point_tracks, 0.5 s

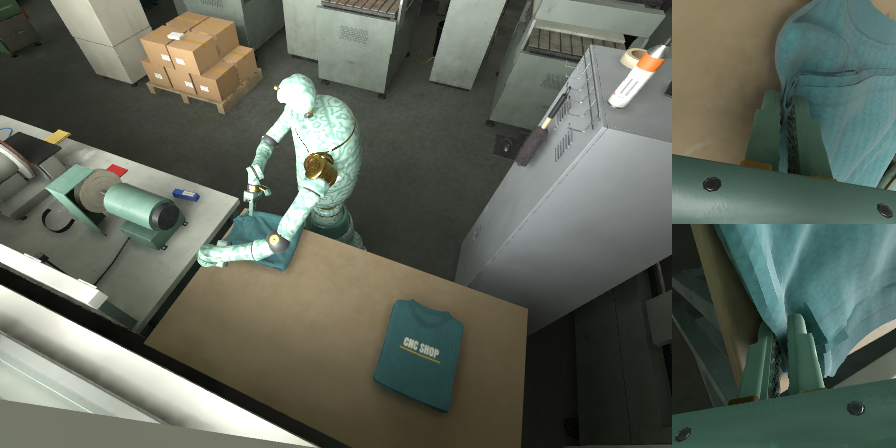R -425 -54 1585, -17 92 35, -20 31 -93, 8. L -478 129 1451, 13 2 99, 21 -98 -1, 7. Base. Camera 1283, 2 -58 -81
0: (252.9, 189.5, 1.544)
1: (252.2, 211.5, 1.598)
2: (249.7, 213.0, 1.573)
10: (218.9, 252.8, 1.332)
11: (232.3, 248.0, 1.451)
12: (231.1, 253.8, 1.451)
base: (0.000, 0.000, 0.000)

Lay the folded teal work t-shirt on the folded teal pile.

0: (253.7, 186.2, 1.527)
1: (251.6, 208.6, 1.579)
2: (249.2, 210.0, 1.553)
10: (218.5, 251.5, 1.311)
11: (231.3, 245.9, 1.430)
12: (229.9, 251.7, 1.431)
